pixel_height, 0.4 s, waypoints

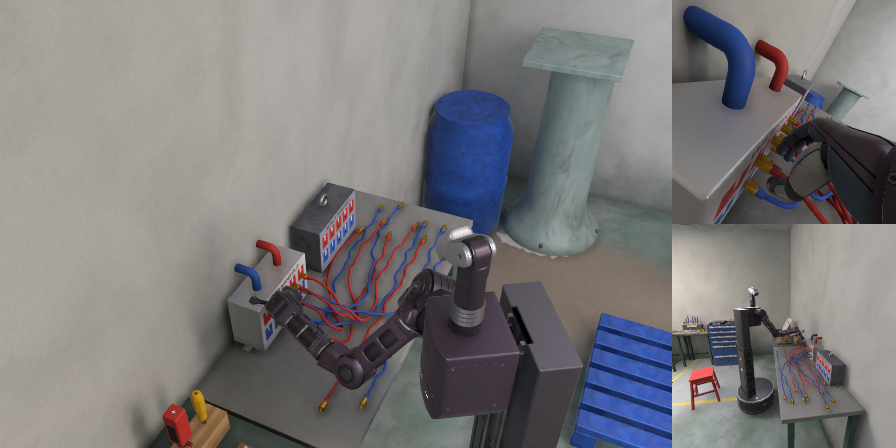R -195 1375 1347, -21 94 27, 36 -18 91, 29, tips 12 19 104, 20 62 105, 4 60 105, -8 34 51, -18 33 46. Base. Camera 1508, -2 62 78, 100 3 0

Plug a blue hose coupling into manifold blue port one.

R283305140500500500498t500500500i500497500m501499500r500500503l500500502 B500500500
